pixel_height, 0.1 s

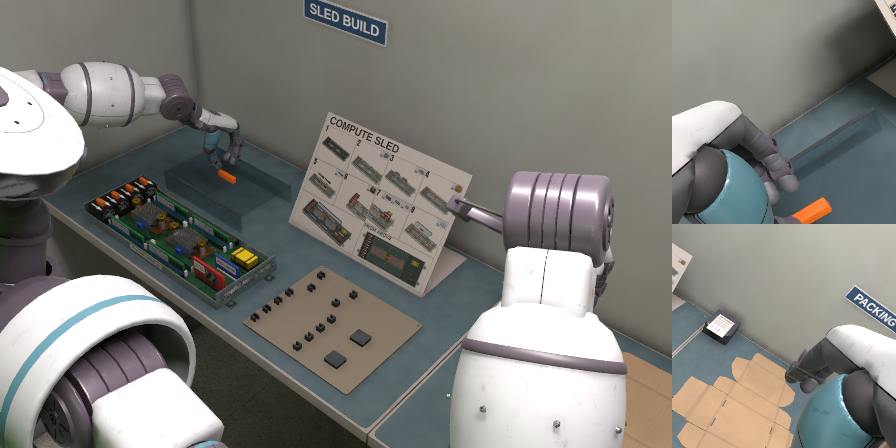R 266 602 615, 0 100 0, 67 0 75, 119, tips 21 -14 152, 30 130 154, 6 130 155. L -268 1025 1615, 1 100 2, -66 2 -75, 22, tips 22 -37 153, 33 -79 155, 9 -79 154. Base. Camera 1133, 1 60 80, 100 -2 0

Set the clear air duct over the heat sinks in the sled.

R549319531500500500500t500500500i500500500 L223161097501500500501t500501500i500499500m500499500 B500500500
